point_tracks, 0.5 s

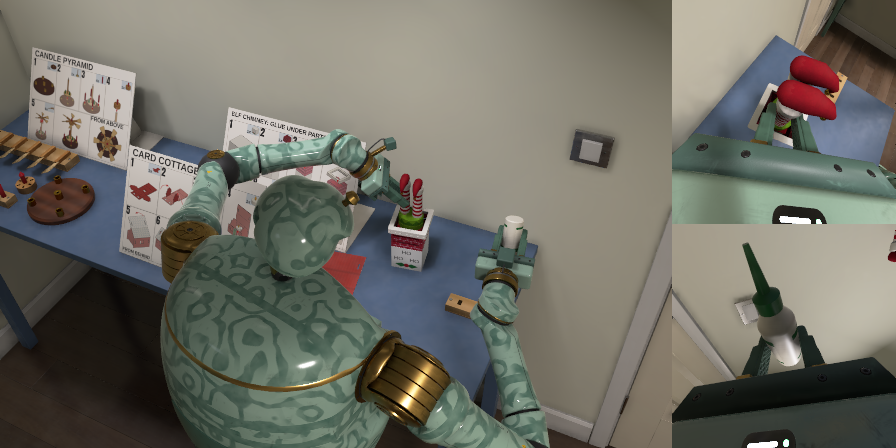R 370 22 1505, 32 -72 62, -94 -18 28, 37. L 165 -63 1747, 73 54 43, -10 70 -71, 22. Base. Camera 1375, -6 -72 -69
0: (501.3, 276.9, 1.431)
1: (525.1, 235.8, 1.497)
2: (497.7, 230.8, 1.513)
10: (367.7, 169.3, 1.696)
11: (402.4, 203.0, 1.732)
12: (402.9, 191.5, 1.762)
base: (0.000, 0.000, 0.000)

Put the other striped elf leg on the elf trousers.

0: (501.3, 276.9, 1.431)
1: (523.6, 235.4, 1.498)
2: (499.2, 231.0, 1.512)
10: (367.9, 173.0, 1.704)
11: (402.5, 205.2, 1.744)
12: (402.8, 196.1, 1.767)
